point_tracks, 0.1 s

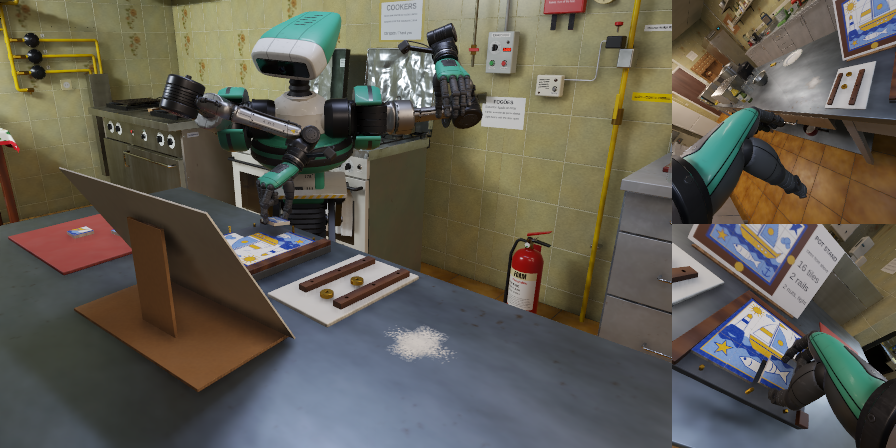R -151 -17 1245, -10 97 21, -69 9 -71, 30, tips 15 14 125, 15 74 125, 7 45 63, -10 43 56, -22 41 51. L 265 -272 1236, 2 98 18, -3 -18 98, 96, tips 15 12 123, 21 -106 124, 4 -106 125, -13 -107 122, -28 -104 102. Base. Camera 468, -1 -94 -34
0: (277.4, 168.0, 1.219)
1: (281.6, 215.5, 1.263)
2: (265.6, 217.1, 1.227)
3: (0.015, 0.014, 0.125)
4: (0.015, 0.074, 0.125)
5: (0.007, 0.045, 0.063)
6: (-0.010, 0.043, 0.056)
7: (-0.022, 0.041, 0.051)
10: (444.3, 61.0, 1.214)
11: (437.7, 112.8, 1.293)
12: (449.1, 111.2, 1.179)
13: (0.015, 0.012, 0.123)
14: (0.021, -0.106, 0.124)
15: (0.004, -0.106, 0.125)
16: (-0.013, -0.107, 0.122)
17: (-0.028, -0.104, 0.102)
base: (0.000, 0.000, 0.000)

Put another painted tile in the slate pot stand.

0: (276.5, 170.2, 1.220)
1: (278.7, 218.0, 1.258)
2: (267.4, 219.1, 1.233)
3: (0.016, 0.027, 0.123)
4: (0.017, 0.061, 0.123)
6: (-0.010, 0.044, 0.055)
10: (444.2, 60.9, 1.214)
11: (437.6, 112.7, 1.293)
12: (449.0, 111.1, 1.179)
